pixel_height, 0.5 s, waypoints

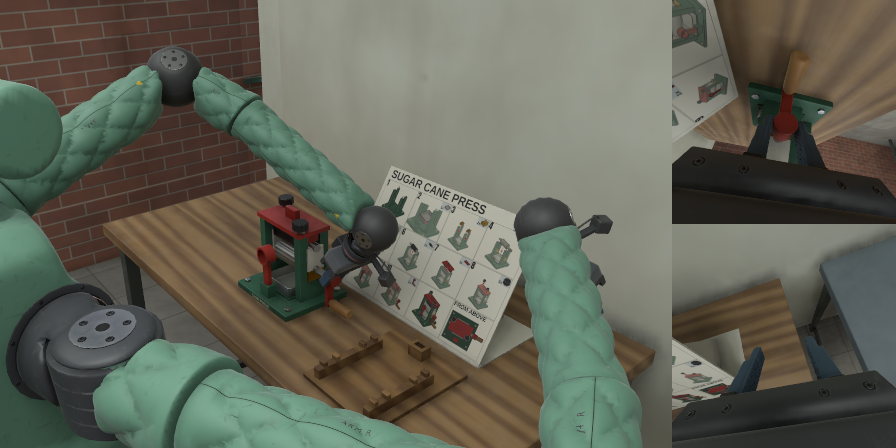R 406 579 927, 48 82 31, 55 0 -84, 58. L -9 689 1205, -40 78 48, -77 0 -64, 31. Base. Camera 784, 0 42 91, 100 0 0

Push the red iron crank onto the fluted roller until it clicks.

R578301205 L329276093500500500469 B500500500
